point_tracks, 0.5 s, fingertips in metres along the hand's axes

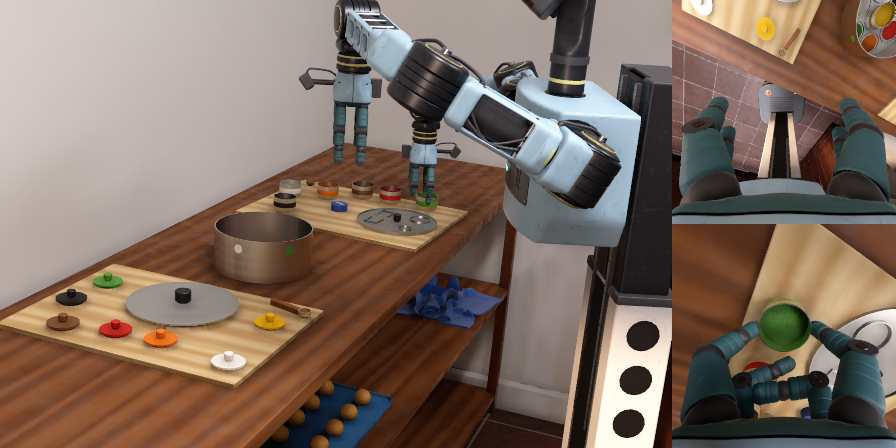R 207 -73 2602, -6 95 30, 1 30 -95, 48, tips 19 -31 131, 19 33 132, -19 -20 84, -19 5 118. L 21 -132 1822, -6 95 30, -1 -30 95, 112, tips 19 66 131, 19 -66 131, -19 -66 131, -19 66 131. Base. Camera 1536, 6 -95 -30
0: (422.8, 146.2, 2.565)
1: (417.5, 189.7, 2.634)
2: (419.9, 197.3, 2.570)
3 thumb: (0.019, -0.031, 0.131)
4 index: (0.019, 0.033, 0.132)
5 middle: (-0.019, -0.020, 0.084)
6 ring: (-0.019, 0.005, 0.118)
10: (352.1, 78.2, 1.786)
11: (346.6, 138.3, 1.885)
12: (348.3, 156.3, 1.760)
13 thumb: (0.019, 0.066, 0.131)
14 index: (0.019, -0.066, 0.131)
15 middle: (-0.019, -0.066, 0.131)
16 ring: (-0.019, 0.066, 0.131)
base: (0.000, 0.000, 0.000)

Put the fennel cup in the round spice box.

0: (405.4, 134.9, 2.480)
1: (402.3, 181.1, 2.541)
2: (400.6, 186.8, 2.491)
3 thumb: (0.019, -0.024, 0.130)
4 index: (0.019, 0.021, 0.130)
5 middle: (-0.019, -0.021, 0.086)
6 ring: (-0.019, 0.009, 0.116)
10: (352.1, 78.2, 1.786)
11: (346.5, 138.3, 1.885)
12: (348.3, 156.3, 1.760)
